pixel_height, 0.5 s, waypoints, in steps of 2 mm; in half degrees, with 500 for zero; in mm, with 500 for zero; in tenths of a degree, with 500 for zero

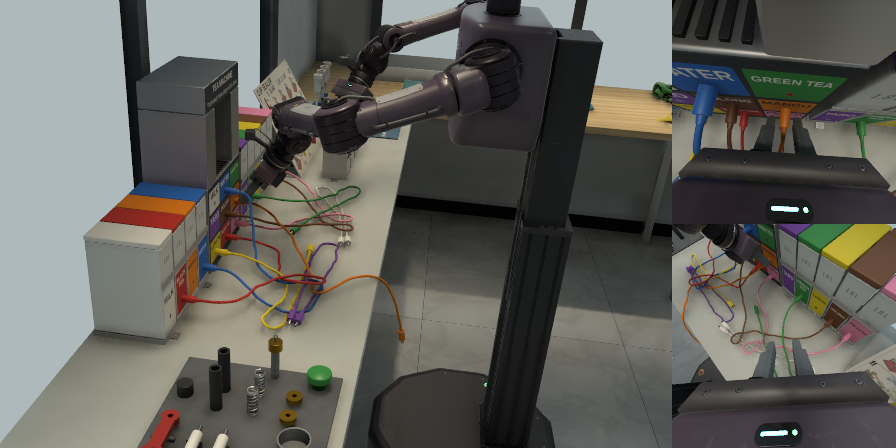R 25 614 1912, -50 75 -44, -66 0 75, 24. L -190 733 1646, -57 81 9, 16 0 99, 24. Base. Camera 1620, 2 44 90, 100 -5 0

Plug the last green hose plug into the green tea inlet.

R318152475505494496500 L267169486500507501500 B500500500
